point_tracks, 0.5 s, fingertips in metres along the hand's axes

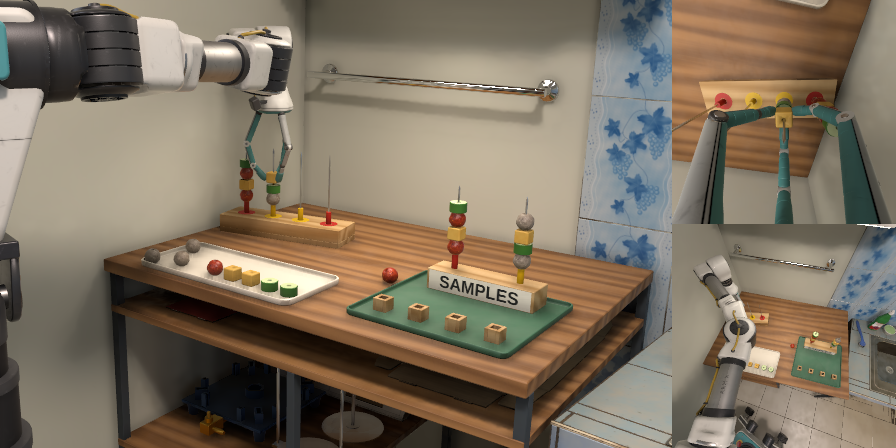R -141 -109 1828, -2 97 25, -57 -22 79, 25, tips 0 -20 199, 17 10 199, -15 9 199. Base. Camera 501, 2 -97 -26
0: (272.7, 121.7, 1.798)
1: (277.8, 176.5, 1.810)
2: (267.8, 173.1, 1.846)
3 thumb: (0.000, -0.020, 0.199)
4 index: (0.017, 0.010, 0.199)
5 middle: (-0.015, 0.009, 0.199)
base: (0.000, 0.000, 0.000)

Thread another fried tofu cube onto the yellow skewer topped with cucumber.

0: (273.2, 124.0, 1.799)
1: (279.2, 179.1, 1.808)
2: (267.2, 174.9, 1.851)
3 thumb: (0.000, -0.025, 0.199)
4 index: (0.022, 0.013, 0.199)
5 middle: (-0.020, 0.012, 0.199)
